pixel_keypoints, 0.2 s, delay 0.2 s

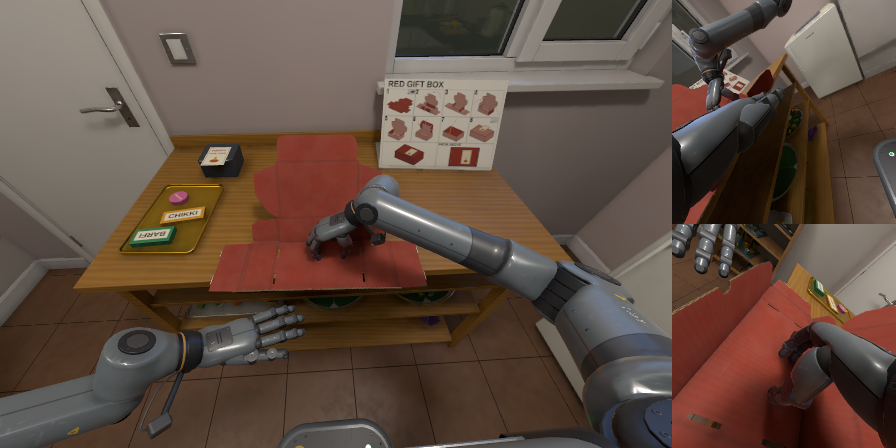R -13 79 661, -1 68 73, -100 -5 3, 50, tips 17 14 123, 27 80 125, 6 82 124, -16 85 121. L -155 267 518, 22 58 79, -86 50 -13, 28, tips 58 -104 74, 33 -143 96, 6 -153 101, -22 -144 97. Base. Head -4 47. Camera 1405, 0 -68 -73

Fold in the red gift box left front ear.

R496503522509550518481548518t500496500i500505500m500502500r500500500 L339659511369691505388678500t500500500i500500500r500500500 B500500500
